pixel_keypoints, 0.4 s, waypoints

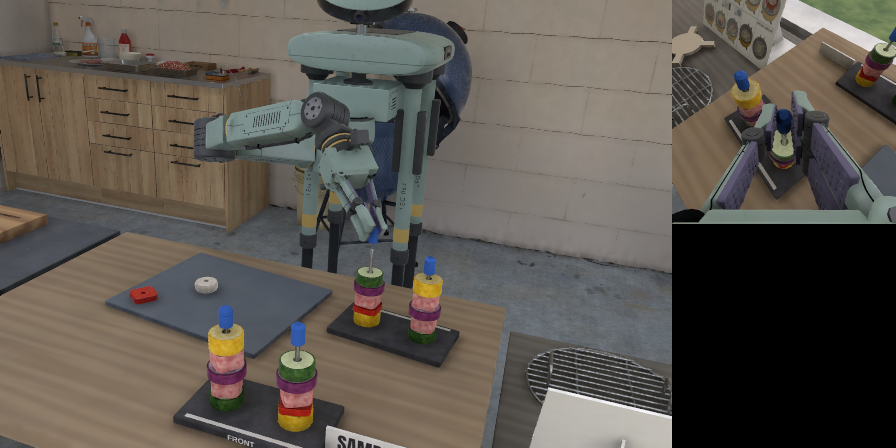R 59 1 968, 32 82 -48, -90 11 -41, 14. Base. Camera 526, 5 -93 -35

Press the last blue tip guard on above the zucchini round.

R510425505540508502528511508 B500500500
